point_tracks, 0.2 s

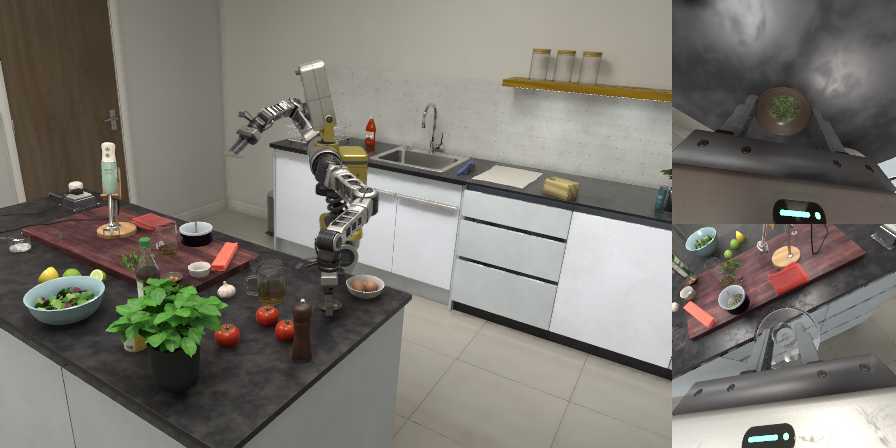R -434 -314 2273, -61 75 -26, -65 -29 70, 31. L -19 242 1594, 0 93 36, 0 -36 93, 70. Base. Camera 831, 3 -93 -36
0: (251.7, 129.7, 2.305)
1: (236.4, 150.5, 2.255)
2: (230.2, 148.2, 2.291)
10: (328.3, 267.6, 1.551)
11: (328.6, 296.5, 1.636)
12: (328.4, 311.6, 1.552)
base: (0.000, 0.000, 0.000)

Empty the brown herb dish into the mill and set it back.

0: (251.7, 129.6, 2.305)
1: (235.8, 150.2, 2.259)
2: (230.8, 148.4, 2.288)
10: (328.4, 255.7, 1.540)
11: (328.8, 286.2, 1.620)
12: (328.4, 299.2, 1.545)
